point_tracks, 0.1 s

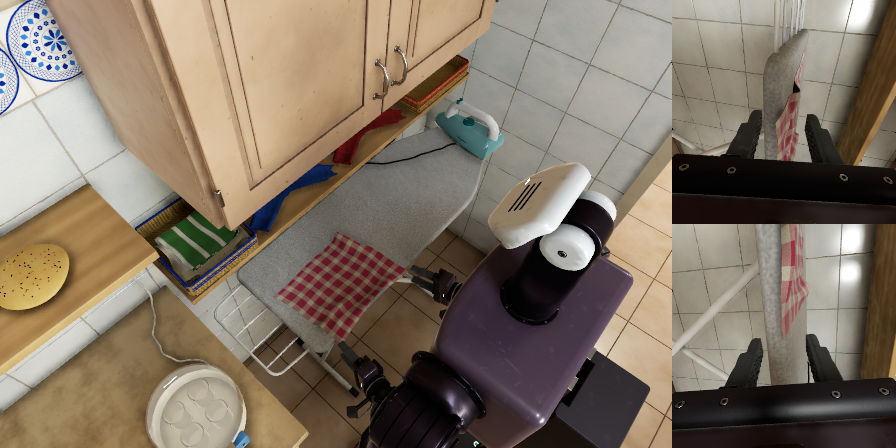R 242 154 1429, -79 -34 51, -18 -67 -73, 46. L 23 349 1289, -59 -52 62, -14 -70 -71, 46. Base. Camera 2140, -2 -58 -81
0: (450.7, 290.2, 1.368)
1: (415.2, 280.0, 1.453)
2: (414.0, 267.3, 1.405)
10: (371.2, 382.1, 1.215)
11: (341.9, 344.1, 1.266)
12: (344.8, 356.2, 1.312)
base: (0.000, 0.000, 0.000)

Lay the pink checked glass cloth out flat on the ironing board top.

0: (447.7, 292.9, 1.382)
1: (412.0, 280.1, 1.461)
2: (412.4, 268.2, 1.411)
10: (370.2, 381.6, 1.232)
11: (341.4, 343.2, 1.275)
12: (343.2, 353.9, 1.325)
